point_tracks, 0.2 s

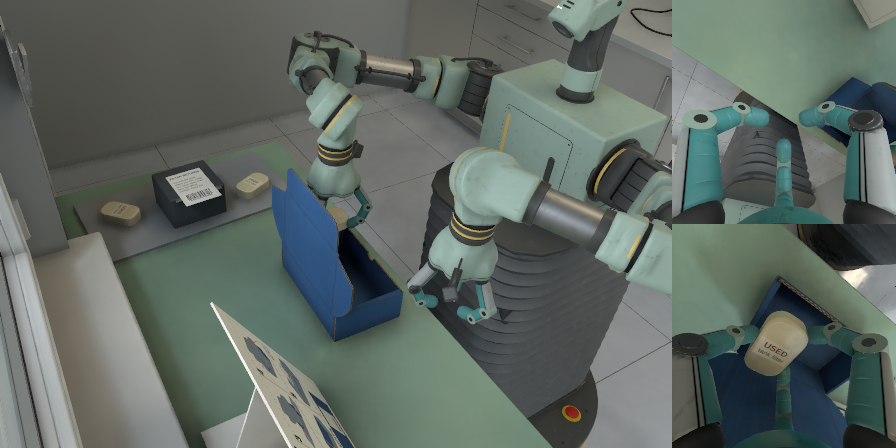R -8 0 1152, -4 77 64, 54 56 -64, 57, tips 0 -39 140, 30 17 139, -32 17 142. L 170 119 927, -7 73 68, -99 5 -16, 37, tips 0 27 133, 23 -13 133, -23 -13 132. Base. Camera 839, 4 -78 -63
0: (333.3, 170.2, 1.075)
1: (320.1, 211.8, 1.176)
2: (342.0, 234.7, 1.127)
3: (0.000, -0.039, 0.140)
4: (0.030, 0.017, 0.139)
5: (-0.032, 0.017, 0.142)
10: (464.9, 245.9, 0.846)
11: (429.5, 303.6, 0.922)
12: (465.8, 300.9, 0.931)
13: (0.000, 0.027, 0.133)
14: (0.023, -0.013, 0.133)
15: (-0.023, -0.013, 0.132)
base: (0.000, 0.000, 0.000)

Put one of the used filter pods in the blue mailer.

0: (351.2, 200.3, 1.027)
1: (338.4, 243.5, 1.123)
2: (356.2, 264.2, 1.082)
3: (0.000, -0.027, 0.136)
4: (0.025, 0.008, 0.136)
5: (-0.028, 0.010, 0.141)
10: (465.1, 246.0, 0.845)
11: (429.5, 303.8, 0.922)
12: (466.1, 301.1, 0.931)
14: (0.024, -0.013, 0.133)
15: (-0.023, -0.014, 0.133)
